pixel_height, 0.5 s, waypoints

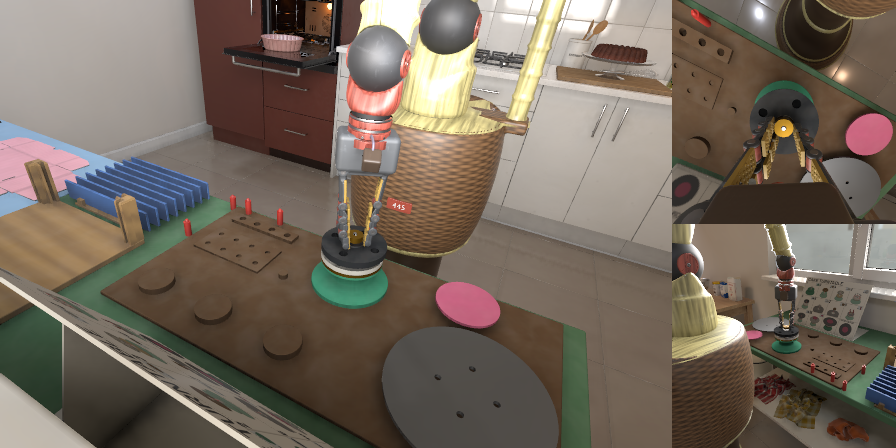R 61 360 552, -1 100 -1, 100 1 3, 29. Camera 483, 4 53 85, 100 -7 0

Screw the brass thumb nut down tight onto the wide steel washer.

R357231123501500500515
